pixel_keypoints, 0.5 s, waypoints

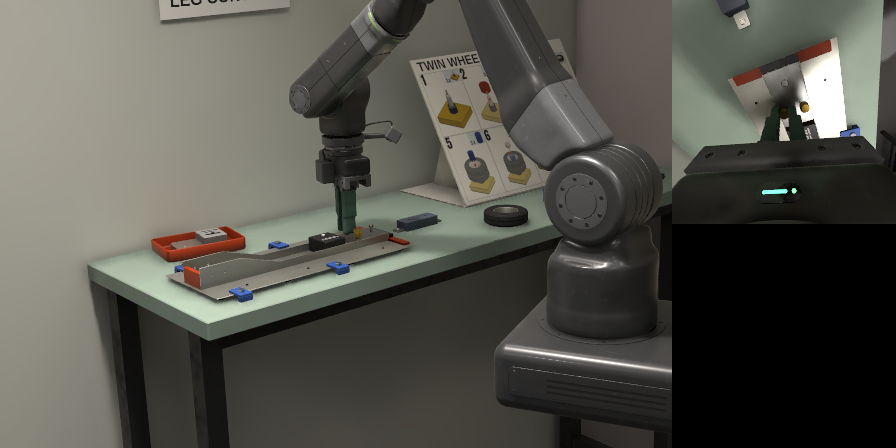R 18 1 1860, 4 96 26, 39 23 -89, 11. Camera 535, -5 -96 -27

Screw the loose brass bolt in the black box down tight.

R507394500513497497506501504
